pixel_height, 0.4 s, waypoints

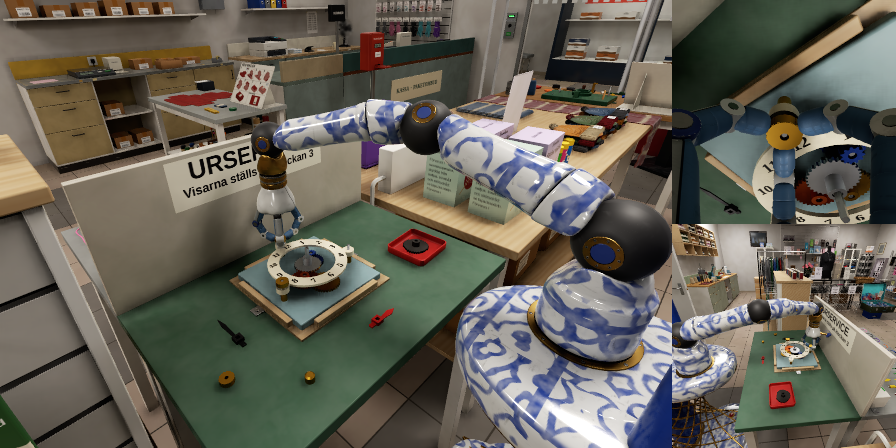R -147 484 773, 0 100 -1, 94 0 -34, 23, tips 0 -20 133, 17 10 133, -16 10 133. Base. Camera 549, -1 49 87, 100 2 0

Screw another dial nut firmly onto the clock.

R279240065500567500482t500511492i484491488m516491488 B500500500
